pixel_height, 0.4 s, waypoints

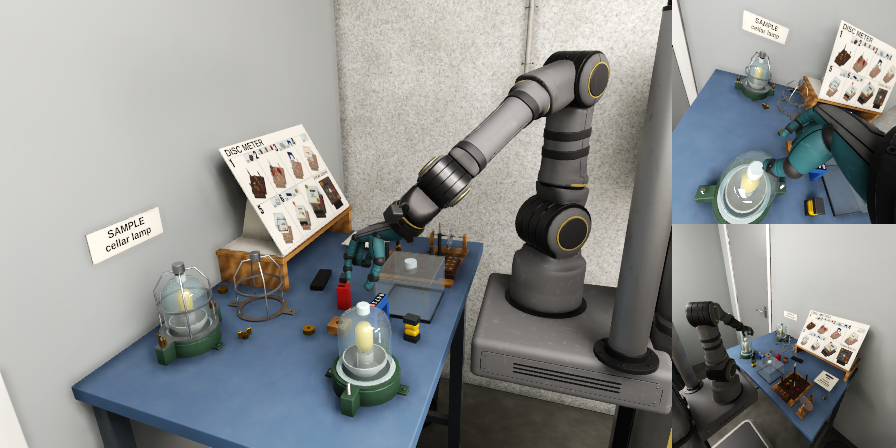R 17 343 685, -32 92 -24, -60 0 80, 24, tips 13 14 104, 13 65 105, 6 36 59. Base. Camera 532, -2 33 94, 100 6 0

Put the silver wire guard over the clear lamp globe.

R303231235505479495501t500499500i500501500m500500503 B500500500
